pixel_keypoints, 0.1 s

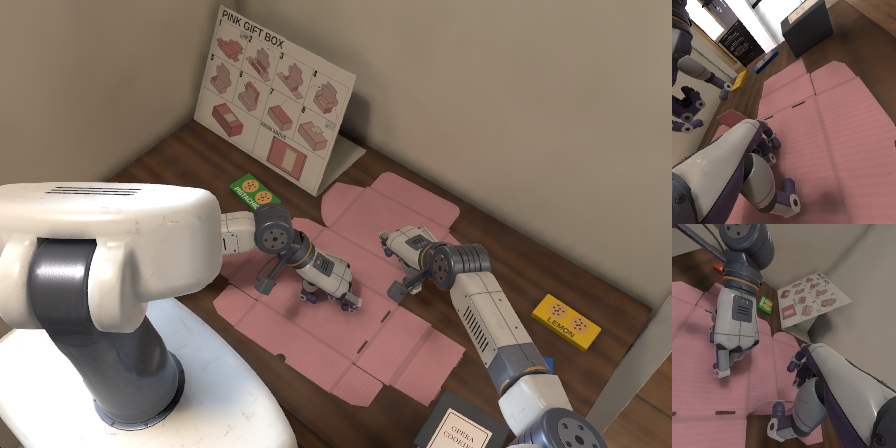R 114 84 1223, -7 48 87, -49 -78 39, 31, tips 16 15 107, 16 78 108, 6 44 74, -10 40 66, -21 39 60. L -12 160 1279, 1 61 79, -96 -22 18, 30, tips 16 -16 107, 16 -78 107, 6 -44 74, -10 -40 66, -21 -39 60. Base. Camera 1866, -1 -61 -79

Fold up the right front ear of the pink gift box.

R583563472579625472561588474t500500500i499500500m500499500r500500499l500499500 L491578511479622510506633509t500501500i499494503m500500500r500500501l500500500
